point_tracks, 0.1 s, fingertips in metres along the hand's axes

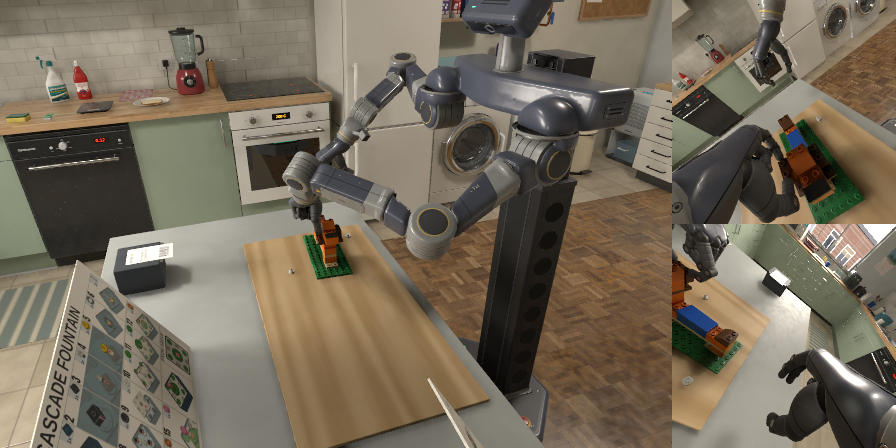R -18 -128 1434, 3 88 48, -97 14 -18, 51, tips 15 14 124, 24 80 126, 6 79 125, -10 40 66, -21 39 59. L -49 12 1198, 15 87 48, 19 45 -87, 16, tips 17 -25 107, 17 -66 108, 7 -45 63, -10 -43 56, -22 -42 51. Base. Camera 699, -3 -88 -47
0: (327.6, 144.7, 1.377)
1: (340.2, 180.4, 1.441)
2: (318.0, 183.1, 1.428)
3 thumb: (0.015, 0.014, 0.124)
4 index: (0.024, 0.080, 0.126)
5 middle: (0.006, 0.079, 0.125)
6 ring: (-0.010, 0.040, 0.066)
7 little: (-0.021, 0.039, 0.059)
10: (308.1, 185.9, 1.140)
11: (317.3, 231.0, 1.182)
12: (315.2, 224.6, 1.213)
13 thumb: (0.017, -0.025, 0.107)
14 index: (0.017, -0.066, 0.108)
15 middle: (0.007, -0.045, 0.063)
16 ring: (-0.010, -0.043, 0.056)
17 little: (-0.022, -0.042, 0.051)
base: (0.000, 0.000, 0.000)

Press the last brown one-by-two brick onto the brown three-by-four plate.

0: (327.6, 144.7, 1.377)
1: (340.1, 180.4, 1.441)
2: (318.0, 183.1, 1.428)
3 thumb: (0.015, 0.013, 0.124)
5 middle: (0.006, 0.080, 0.125)
6 ring: (-0.010, 0.040, 0.065)
10: (308.0, 185.9, 1.140)
11: (316.7, 229.6, 1.188)
12: (315.5, 225.9, 1.206)
13 thumb: (0.018, -0.034, 0.103)
14 index: (0.020, -0.055, 0.103)
16 ring: (-0.011, -0.042, 0.056)
17 little: (-0.021, -0.042, 0.051)
